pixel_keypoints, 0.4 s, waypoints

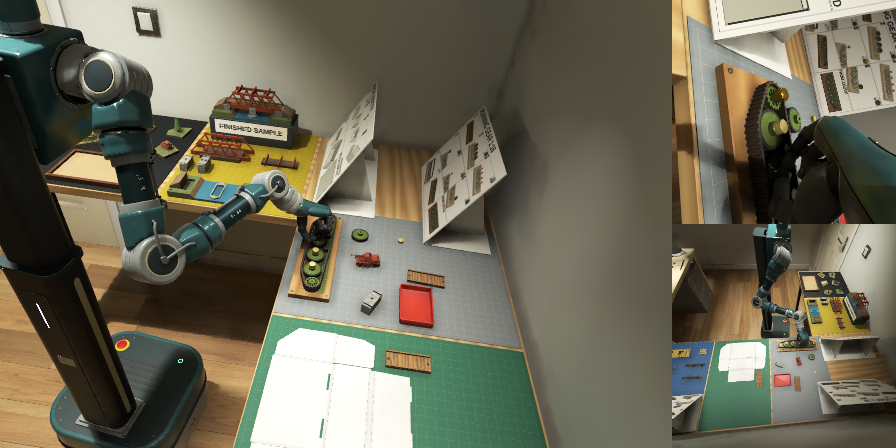R -43 43 1198, 21 91 36, 80 -37 47, 4, tips 18 32 106, 18 59 108, 7 44 66, -9 40 59, -21 40 53. Base. Camera 826, 9 -77 -63

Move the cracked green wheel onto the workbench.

R474448485481512487486509484t500500499i501497498m500501497r499503498l500501498 B500500501
